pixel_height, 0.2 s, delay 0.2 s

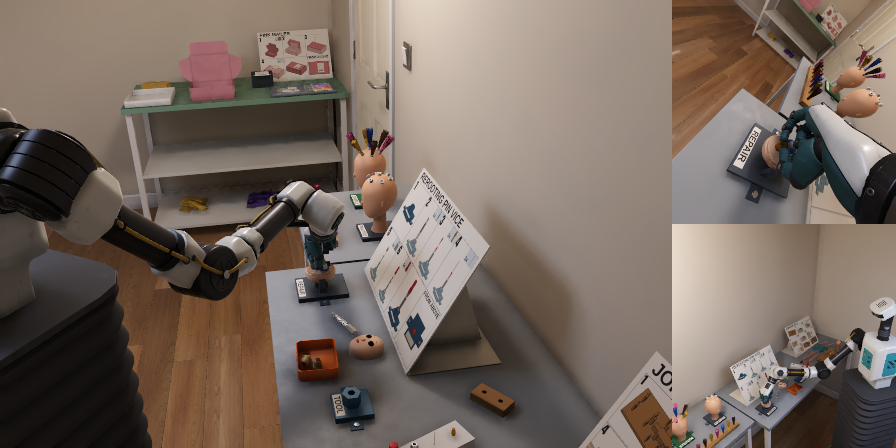R -76 712 1287, 0 100 6, -16 -6 99, 1, tips 14 35 107, 22 58 109, 7 45 69, -10 41 62, -21 40 56. Base. Camera 778, -2 42 91, 100 4 0

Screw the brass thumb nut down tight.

R315265066500500500499t506499499i496501499m500500499r500500499l500500500 B500500500
